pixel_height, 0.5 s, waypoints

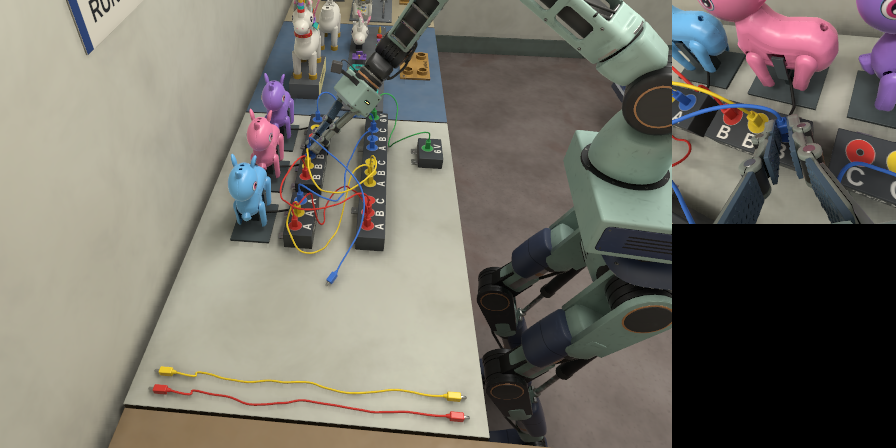R -43 676 972, -64 70 -32, -44 0 90, 11. Base. Camera 749, 0 70 72, 100 -1 0

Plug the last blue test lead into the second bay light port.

R315148057500500500490 B500500500
